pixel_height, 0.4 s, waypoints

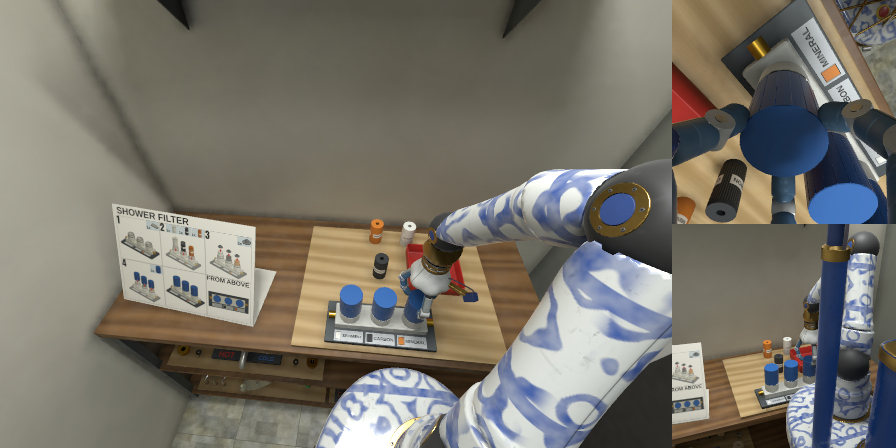R 207 657 359, 0 100 0, -94 0 -33, 52, tips 0 -34 146, 30 16 147, -29 16 146. Base. Head 5 47. Camera 819, 0 73 68, 100 0 0

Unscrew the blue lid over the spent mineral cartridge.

R419297167500498500506t500497500i501501500m497501500 B500500500
